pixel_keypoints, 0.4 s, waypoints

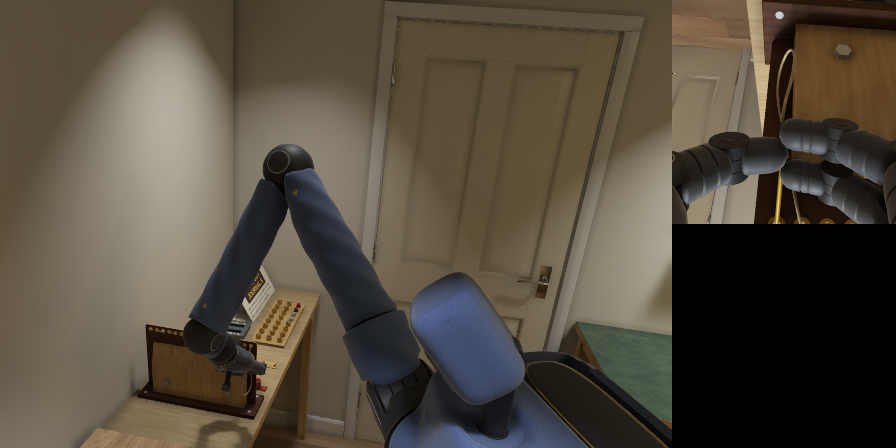R -265 421 1445, 7 46 89, -98 -13 14, 0, tips 0 -10 158, 15 7 159, -15 9 160. Base. Camera 1073, 7 -94 -33

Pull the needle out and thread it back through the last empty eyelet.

R398701496412714497405712497t500502499i500499499m500497499 B500500500
